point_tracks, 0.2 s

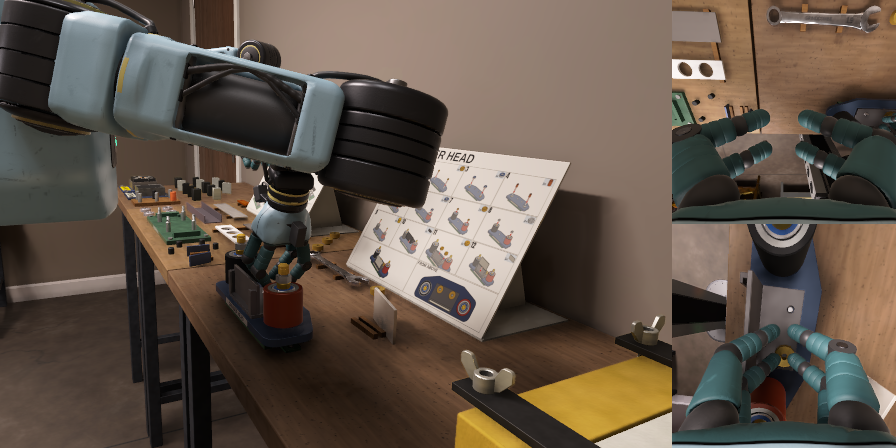R -99 87 817, -20 87 45, 82 -11 57, 7, tips 19 -11 131, 19 11 131, -19 12 131, -19 -12 131. L -154 -104 1060, -2 98 21, 48 19 -86, 24, tips 19 20 109, 19 -20 109, -19 -19 109, -19 20 109. Base. Camera 334, 3 -98 -21
0: (284.0, 211.1, 0.763)
1: (264.3, 280.1, 0.810)
2: (279.4, 277.3, 0.825)
3: (0.019, -0.011, 0.131)
4: (0.019, 0.011, 0.131)
5: (-0.019, 0.012, 0.131)
6: (-0.019, -0.012, 0.131)
10: (258.6, 111.2, 1.036)
11: (263.0, 172.8, 1.042)
12: (255.4, 170.5, 1.079)
13: (0.019, 0.020, 0.109)
14: (0.019, -0.020, 0.109)
15: (-0.019, -0.019, 0.109)
16: (-0.019, 0.020, 0.109)
base: (0.000, 0.000, 0.000)

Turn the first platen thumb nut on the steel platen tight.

0: (276.3, 217.4, 0.766)
1: (269.7, 285.0, 0.822)
2: (286.6, 285.4, 0.823)
3: (0.019, -0.012, 0.131)
4: (0.019, 0.012, 0.131)
6: (-0.019, -0.011, 0.131)
10: (259.3, 111.5, 1.036)
11: (263.7, 173.1, 1.042)
12: (255.9, 170.7, 1.080)
16: (-0.019, 0.019, 0.109)
